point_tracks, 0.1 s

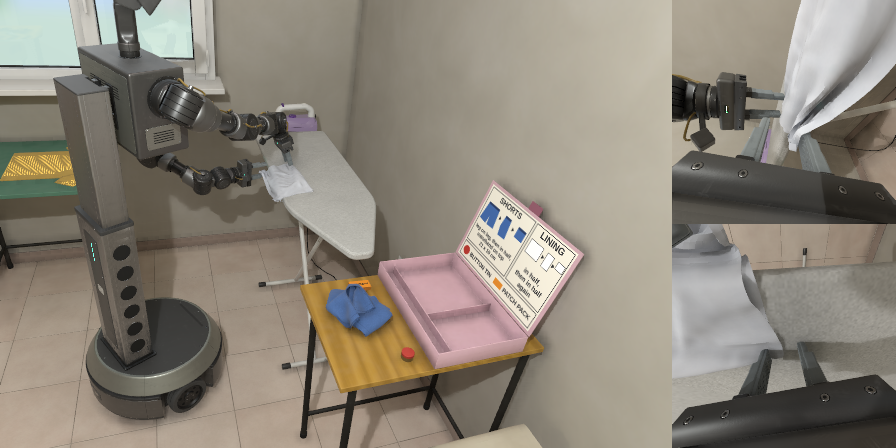R -218 -288 2226, 19 75 63, -46 -50 73, 37. L -319 -240 2149, 78 -23 58, -12 86 50, 39. Base. Camera 1049, 9 -84 -53
0: (280.5, 137.2, 2.150)
1: (289.7, 162.4, 2.205)
2: (284.8, 157.3, 2.247)
10: (238.3, 173.2, 2.080)
11: (262.4, 174.6, 2.164)
12: (263.0, 162.4, 2.134)
base: (0.000, 0.000, 0.000)

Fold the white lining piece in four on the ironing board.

0: (280.6, 137.8, 2.151)
1: (289.6, 162.7, 2.208)
2: (285.1, 158.1, 2.246)
10: (238.6, 172.8, 2.081)
11: (262.8, 174.3, 2.164)
12: (263.5, 162.9, 2.136)
